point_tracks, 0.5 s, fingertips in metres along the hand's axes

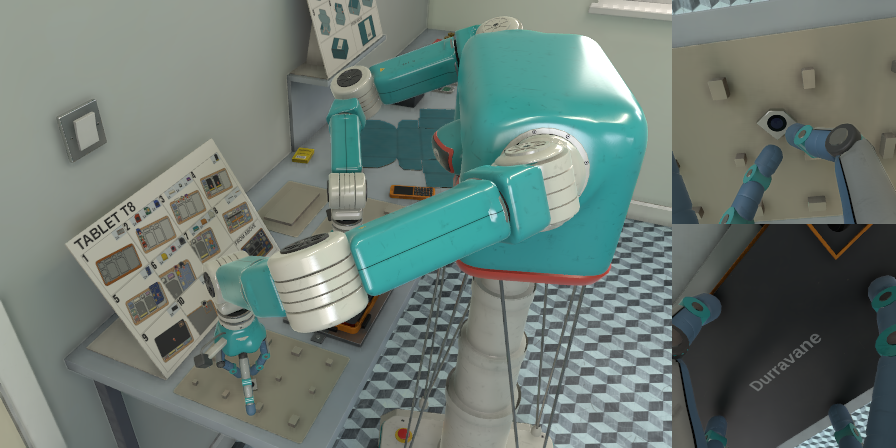R 23 113 1226, 1 82 57, 91 23 -35, 107, tips 0 -61 123, 75 0 122, 0 60 124, -75 0 122. L -158 257 1033, 2 82 57, -97 15 -17, 8, tips 0 11 123, 96 0 108, 0 -11 123, -96 0 108. Base. Camera 837, -1 -82 -57
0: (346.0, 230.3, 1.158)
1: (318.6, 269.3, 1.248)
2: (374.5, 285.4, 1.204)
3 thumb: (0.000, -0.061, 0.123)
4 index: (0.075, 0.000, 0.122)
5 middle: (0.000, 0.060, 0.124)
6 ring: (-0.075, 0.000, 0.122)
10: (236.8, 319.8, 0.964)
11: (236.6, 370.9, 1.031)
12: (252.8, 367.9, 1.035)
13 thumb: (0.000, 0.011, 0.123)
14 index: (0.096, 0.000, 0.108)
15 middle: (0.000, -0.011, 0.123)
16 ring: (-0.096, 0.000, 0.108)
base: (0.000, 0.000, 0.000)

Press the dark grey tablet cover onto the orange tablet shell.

0: (346.2, 233.5, 1.162)
1: (322.1, 273.1, 1.250)
2: (371.1, 287.3, 1.211)
3 thumb: (0.000, -0.053, 0.124)
4 index: (0.077, 0.000, 0.121)
5 middle: (0.000, 0.047, 0.125)
6 ring: (-0.077, 0.000, 0.121)
10: (236.8, 319.8, 0.964)
11: (236.6, 371.0, 1.030)
12: (252.9, 367.9, 1.035)
14 index: (0.095, 0.000, 0.109)
16 ring: (-0.097, 0.000, 0.109)
